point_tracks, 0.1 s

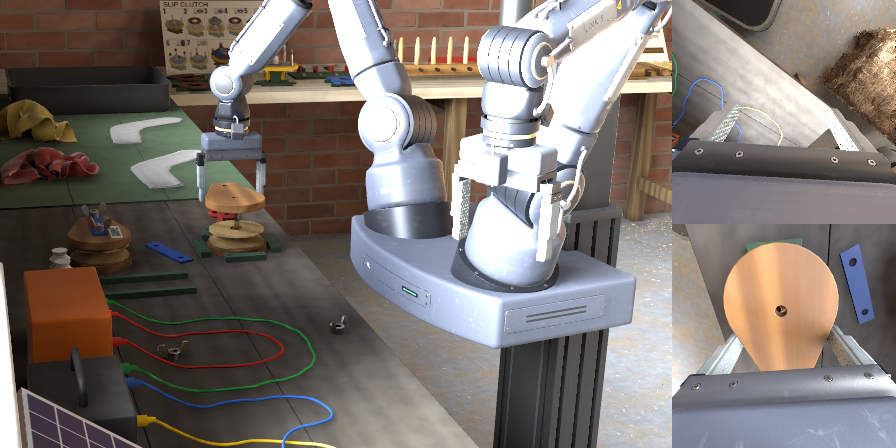R -206 -59 2210, -3 96 29, -95 6 -30, 104. L 203 18 1372, -3 96 29, 76 21 -61, 110. Base. Camera 695, 3 -96 -29
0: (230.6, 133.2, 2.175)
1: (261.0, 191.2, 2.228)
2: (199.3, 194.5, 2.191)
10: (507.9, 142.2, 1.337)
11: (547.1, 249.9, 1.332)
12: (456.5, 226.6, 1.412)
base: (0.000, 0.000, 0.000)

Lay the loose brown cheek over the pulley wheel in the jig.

0: (232.4, 136.8, 2.185)
1: (260.4, 194.5, 2.237)
2: (203.8, 197.7, 2.203)
10: (508.0, 142.4, 1.337)
11: (547.1, 250.1, 1.332)
12: (456.6, 226.7, 1.412)
